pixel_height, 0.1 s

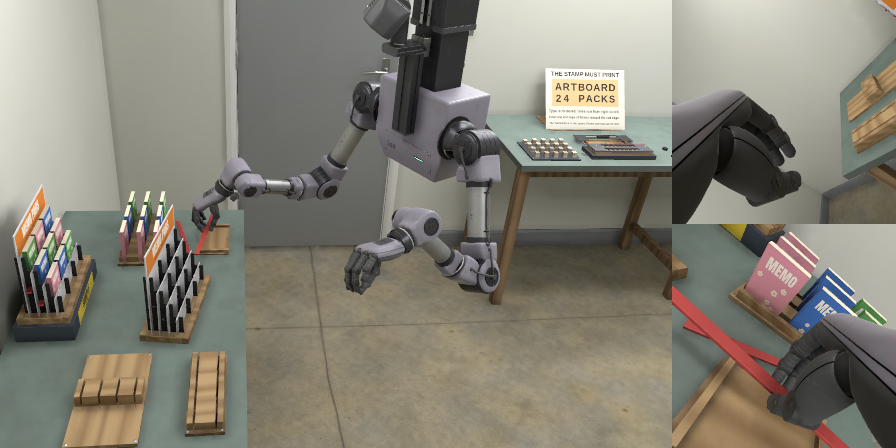R -356 1128 1894, 0 100 0, -99 0 -13, 10, tips 15 33 124, 21 59 125, 5 57 126, -11 54 122, -29 54 109. L 103 896 1273, -31 80 -50, 81 50 30, 14, tips 15 -32 124, 22 -62 125, 5 -61 125, -12 -62 122, -31 -63 110. Base. Camera 1189, 3 50 87, 100 -6 0

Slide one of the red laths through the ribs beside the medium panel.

R200233064501500500490t501511497i500494498m500498499r500498499l500500500 L356286294500500500501t500500500i500499500m500500500r500500500l500500500 B500500500
